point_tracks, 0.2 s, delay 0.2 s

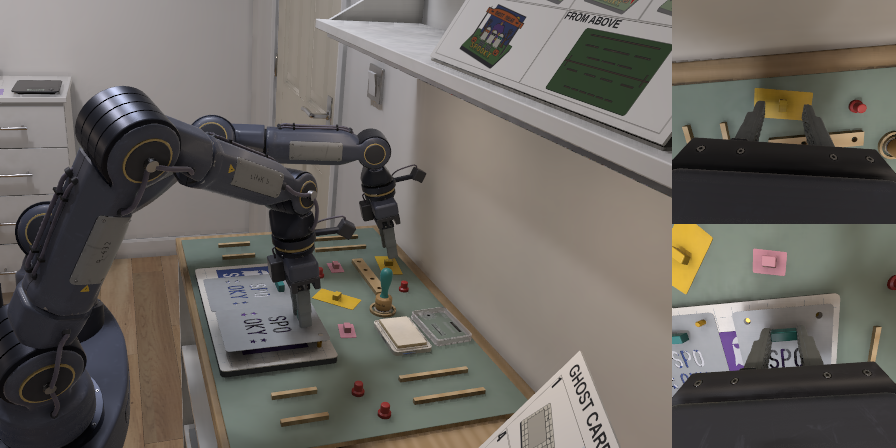R -57 150 1093, 7 90 42, 30 39 -87, 31. L 114 49 1387, 19 89 41, 14 39 -91, 46. Base. Camera 626, 7 -92 -39
0: (294.2, 249.2, 1.042)
1: (297.2, 304.9, 1.115)
2: (305.0, 320.3, 1.070)
10: (379.4, 194.7, 1.338)
11: (391.8, 252.6, 1.357)
12: (385.1, 239.6, 1.417)
base: (0.000, 0.000, 0.000)

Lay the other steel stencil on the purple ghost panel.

0: (293.5, 249.6, 1.043)
1: (297.1, 306.6, 1.112)
2: (303.5, 319.3, 1.076)
10: (379.8, 195.5, 1.339)
11: (392.5, 253.2, 1.359)
12: (385.7, 240.1, 1.419)
